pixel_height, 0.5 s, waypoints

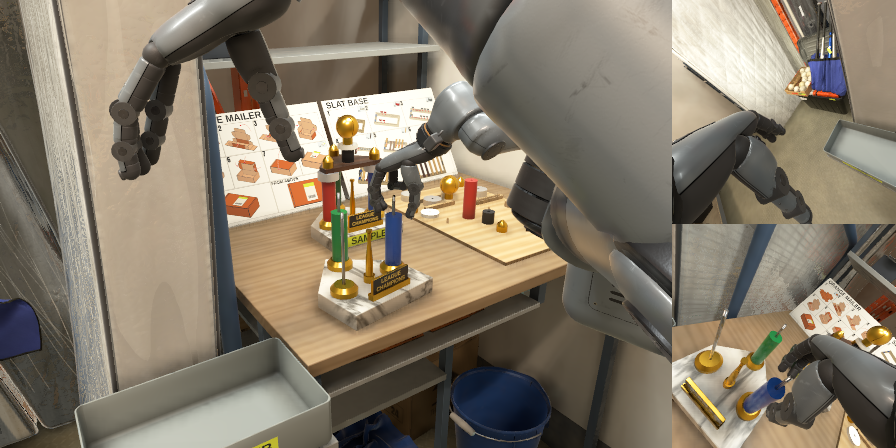R 102 346 921, -4 100 -1, -81 -3 59, 47, tips 17 15 123, 26 79 125, 6 78 125, -13 40 66. L -99 101 412, 1 100 1, 100 -1 6, 96, tips 17 13 122, 29 -106 123, 6 -107 125, -18 -107 121. Base. Camera 509, -1 38 93, 100 3 0

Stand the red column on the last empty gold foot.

R417178192501500499499t500500500i500500500m500500500r500500500 L216149408 B500500500
